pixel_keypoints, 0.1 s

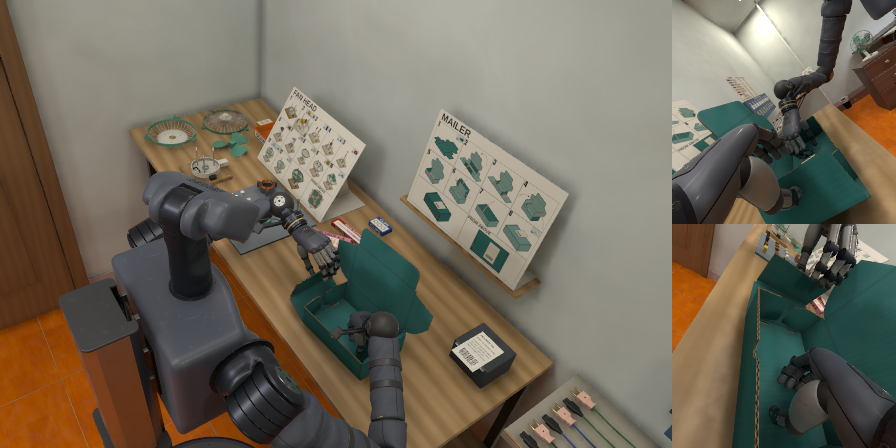R 53 316 1462, -9 75 65, -21 -65 73, 30, tips 15 22 124, 21 67 124, 4 67 124, -13 70 121, -28 73 109. L -45 137 1497, 28 92 28, -61 -5 79, 48, tips 15 -15 124, 21 -78 125, 4 -78 125, -13 -78 122, -27 -80 109. Base. Camera 1211, 9 -75 -66

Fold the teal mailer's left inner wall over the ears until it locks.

R523641509520693511517676504t501513498i500497500m500500500r500499500 L481526485485583486499589491t500498500i500501500m500501500r500500500l500499500 B500500500
